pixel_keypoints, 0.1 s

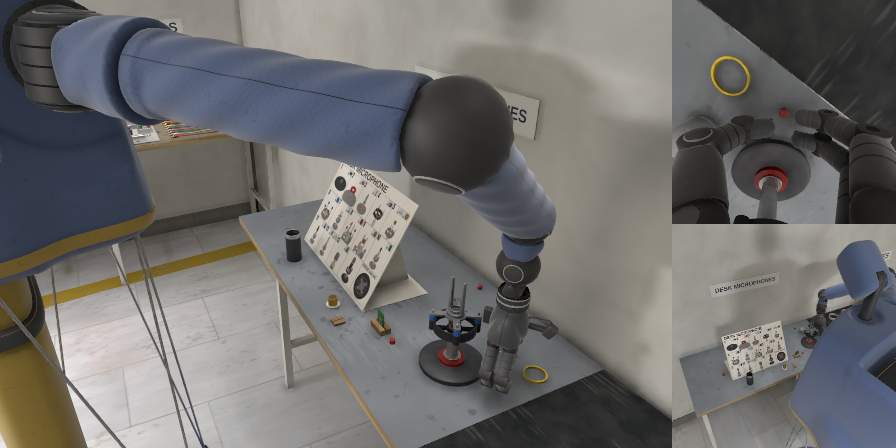R 335 309 1069, 3 90 45, -54 39 -75, 20, tips 0 -22 159, 15 20 160, -15 20 160. Base. Camera 797, -3 -89 -45

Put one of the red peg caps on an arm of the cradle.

R670658503666719505659738500t500500500i500500500m500500500 B500500500
